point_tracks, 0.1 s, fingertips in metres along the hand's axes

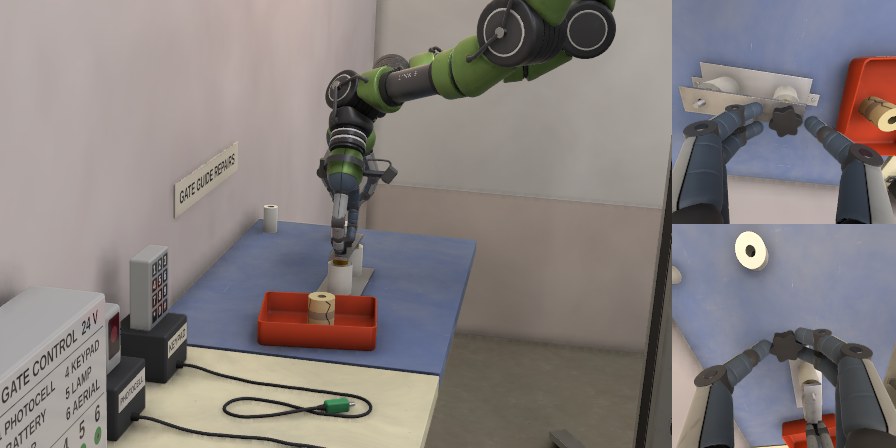R 23 -52 2077, -4 96 28, 97 11 -23, 25, tips 0 -22 145, 12 20 146, -12 21 145. L 9 24 1857, -5 96 28, -14 27 -95, 46, tips 0 32 145, 12 -31 147, -12 -30 146. Base. Camera 633, 4 -96 -27
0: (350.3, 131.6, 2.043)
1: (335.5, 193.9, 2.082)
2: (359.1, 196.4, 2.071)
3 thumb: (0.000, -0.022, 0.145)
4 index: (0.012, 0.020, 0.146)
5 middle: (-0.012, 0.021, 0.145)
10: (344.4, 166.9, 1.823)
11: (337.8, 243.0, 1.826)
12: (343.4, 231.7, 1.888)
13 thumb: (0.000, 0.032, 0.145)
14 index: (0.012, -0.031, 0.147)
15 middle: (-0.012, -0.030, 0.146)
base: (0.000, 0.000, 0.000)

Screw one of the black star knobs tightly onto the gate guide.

0: (350.2, 131.5, 2.043)
1: (339.4, 194.3, 2.080)
2: (355.1, 195.9, 2.073)
3 thumb: (0.000, 0.000, 0.136)
4 index: (0.012, 0.004, 0.140)
5 middle: (-0.012, 0.002, 0.138)
10: (344.1, 166.0, 1.824)
11: (350.0, 242.1, 1.828)
12: (332.0, 231.2, 1.885)
13 thumb: (0.000, 0.031, 0.145)
